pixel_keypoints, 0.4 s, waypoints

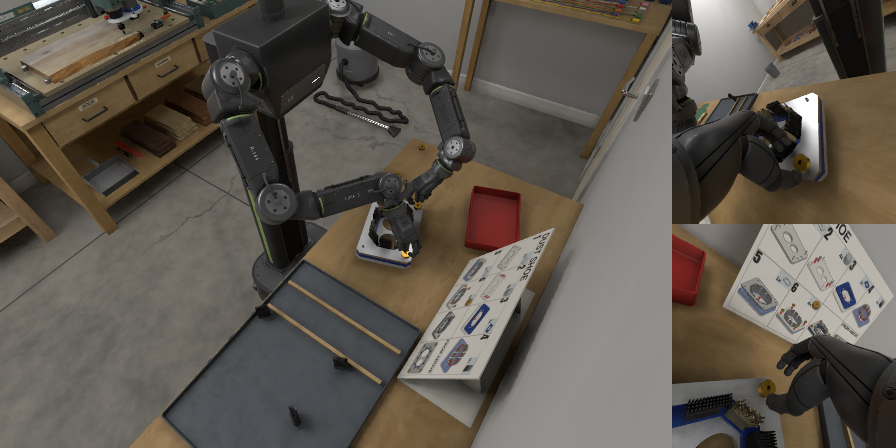R 202 64 1147, 5 63 77, 54 63 -55, 33, tips 12 16 104, 20 62 105, 5 62 105, -9 33 55, -19 34 49. L 259 -79 1260, 5 63 77, 95 -26 15, 33, tips 12 -16 104, 19 -62 106, 5 -62 105, -8 -34 56, -18 -33 50. Base. Camera 1873, -5 -63 -78

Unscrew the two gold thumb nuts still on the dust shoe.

R572502518562530518575551515t500500500i500500500m500501500r500500500l501500499 L584427518586465517574471518t500500500r500500500l500500500 B500500500
